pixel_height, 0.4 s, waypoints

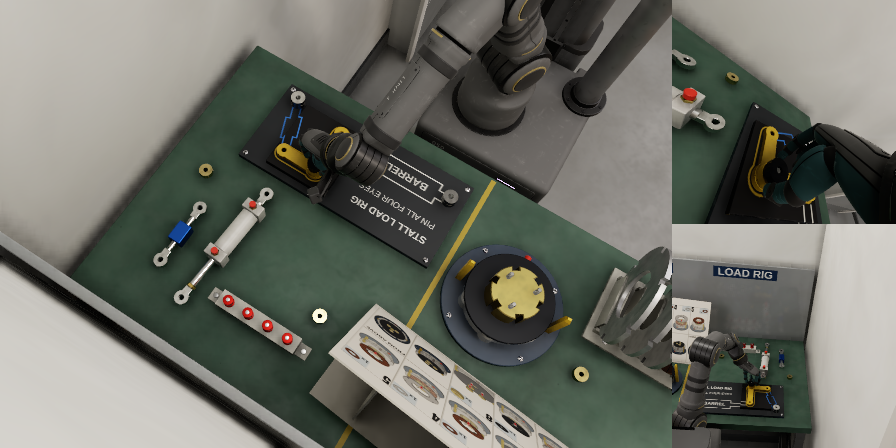R 5 1005 474, 0 100 0, -54 0 84, 20, tips 11 17 105, 15 62 105, 5 37 59. Base. Camera 1066, 4 94 33, 100 -4 0

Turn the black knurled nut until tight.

R314162061500500500480t490515500i510486498m500500499 B500500500
